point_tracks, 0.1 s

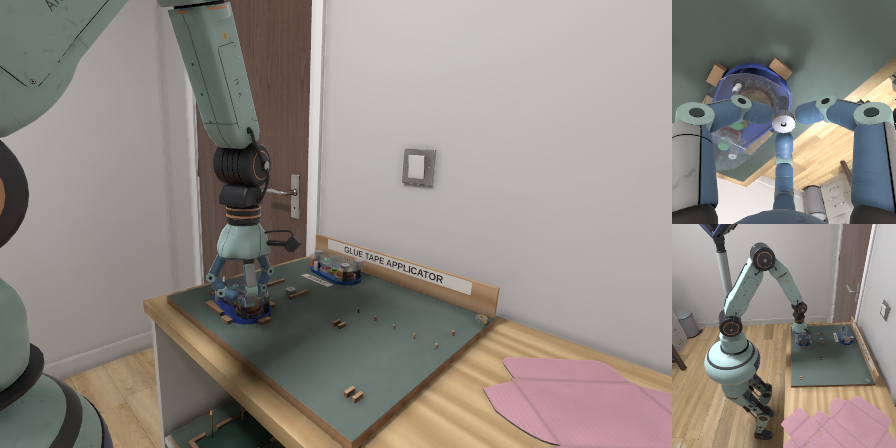R -171 143 663, -4 98 21, -56 15 -81, 25, tips 0 -21 132, 18 10 132, -17 10 132. Base. Camera 357, 4 -97 -23
0: (242.6, 237.3, 0.638)
1: (252.3, 295.9, 0.682)
2: (233.8, 303.8, 0.645)
3: (0.000, -0.021, 0.132)
4: (0.018, 0.010, 0.132)
5: (-0.017, 0.010, 0.132)
base: (0.000, 0.000, 0.000)

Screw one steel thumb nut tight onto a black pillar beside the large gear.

0: (242.6, 237.3, 0.638)
1: (251.5, 296.5, 0.679)
2: (234.8, 303.1, 0.648)
3: (0.000, -0.016, 0.132)
4: (0.014, 0.008, 0.132)
5: (-0.013, 0.008, 0.132)
